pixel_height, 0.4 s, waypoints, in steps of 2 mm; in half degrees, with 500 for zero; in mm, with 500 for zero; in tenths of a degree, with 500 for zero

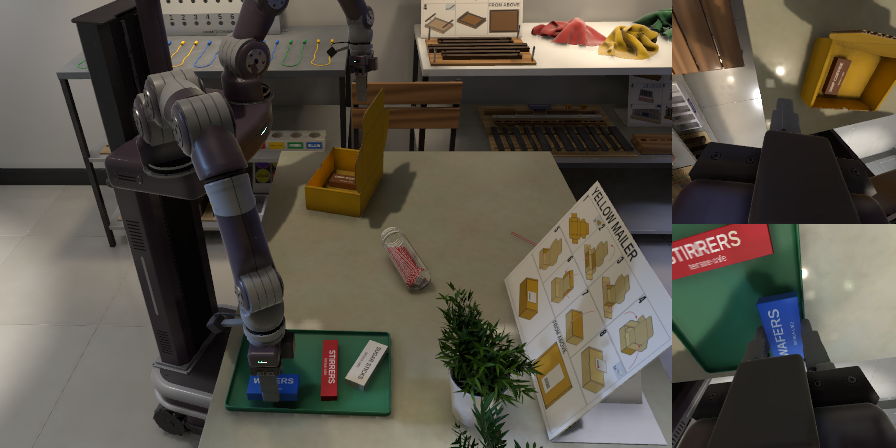R -137 831 713, 1 100 0, -4 0 -100, 43. L 58 687 1666, 0 97 -26, -29 -25 -92, 0. Base. Camera 1628, -2 57 82, 100 3 0

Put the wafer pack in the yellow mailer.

R273331436500500500490 L361096471500500500500 B500500500
